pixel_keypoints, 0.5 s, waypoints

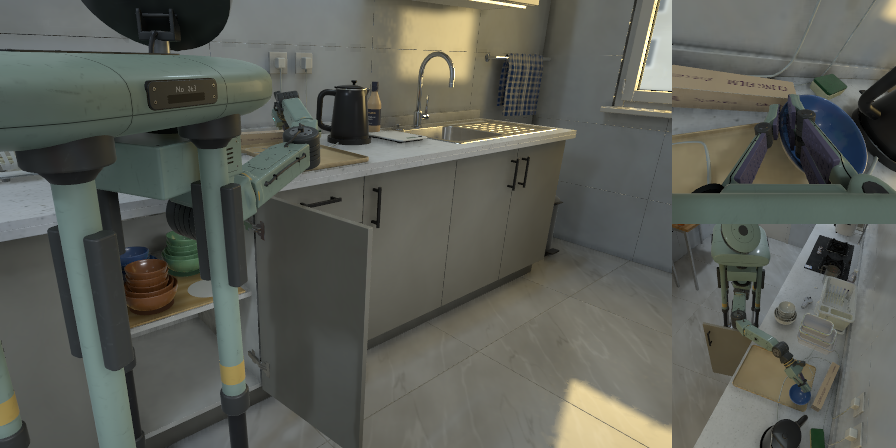R -199 -370 1718, -19 9 98, 92 -35 20, 9. Base. Camera 1150, 2 -94 -34

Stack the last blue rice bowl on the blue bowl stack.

R453325464448343467452341466 B500500500
